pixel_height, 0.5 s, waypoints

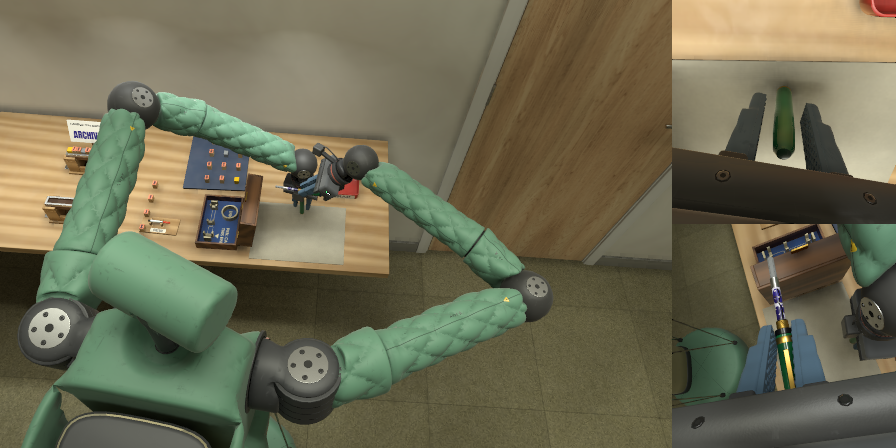R -15 1179 879, -67 73 12, 17 0 99, 15. L -24 1436 1009, 0 100 0, 97 0 -26, 32. Camera 1482, 5 84 55, 100 -6 0

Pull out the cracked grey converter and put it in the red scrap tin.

R304188303500500500485 L297189124504510495500
